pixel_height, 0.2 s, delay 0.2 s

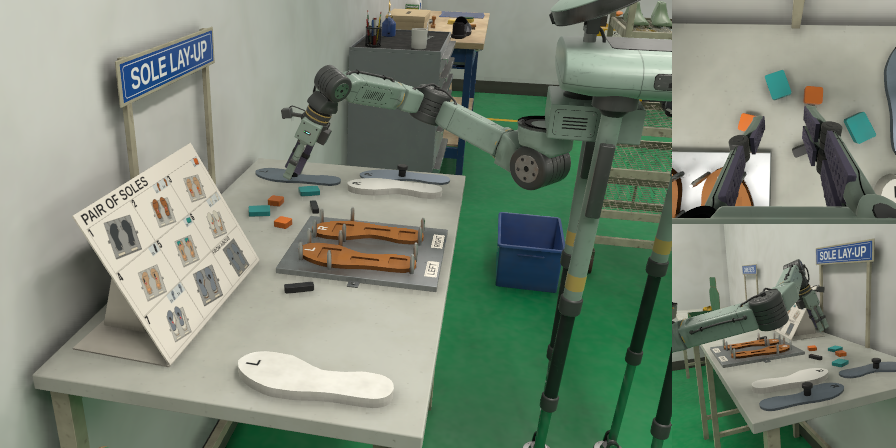R -103 584 1676, -41 91 9, 21 0 98, 47. Base. Camera 712, 1 40 92, 100 -1 0

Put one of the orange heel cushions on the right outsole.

R291167128500500500500 B552444500
